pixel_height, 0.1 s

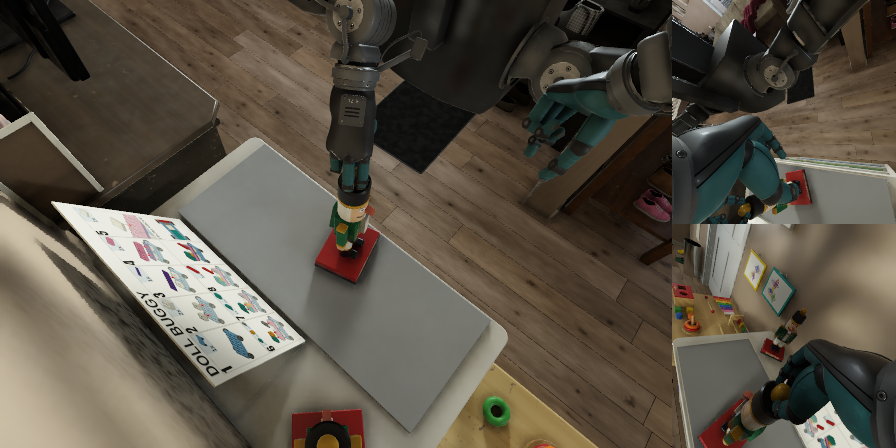R 40 505 365, 1 100 -1, -14 -1 -99, 19, tips 15 29 124, 24 64 125, 6 64 125, -10 42 58. L 285 419 328, -30 91 -28, -2 -30 -95, 25, tips 15 -20 124, 15 -75 126, 6 -44 74, -10 -40 66. Base. Camera 817, 1 88 48, 100 -2 0

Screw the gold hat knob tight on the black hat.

R355173312500554500485t502506498i499498500m500497499r500500500 L539159398500500500499t500500500i500500500m500500500r500500500
